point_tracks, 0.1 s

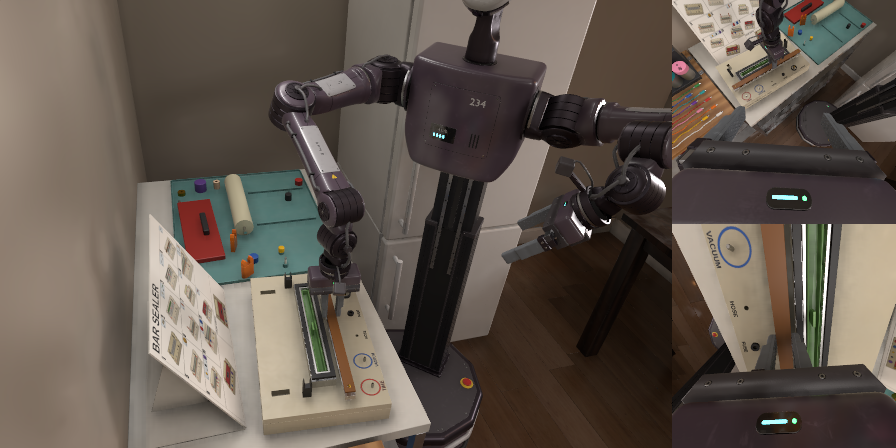R -11 200 1205, -6 82 57, -98 6 -19, 21. L 332 27 948, -63 39 67, 48 -47 74, 110. Base. Camera 1830, 6 -82 -57
0: (333.4, 269.7, 1.136)
1: (338.9, 308.8, 1.209)
2: (321.5, 310.3, 1.201)
10: (580.0, 211.4, 0.868)
11: (525.2, 221.2, 0.996)
12: (508.9, 256.7, 0.900)
base: (0.000, 0.000, 0.000)

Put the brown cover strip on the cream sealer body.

0: (333.4, 271.4, 1.138)
1: (337.2, 310.5, 1.210)
2: (323.2, 311.7, 1.204)
10: (580.0, 211.4, 0.868)
11: (525.1, 221.2, 0.996)
12: (508.8, 256.7, 0.900)
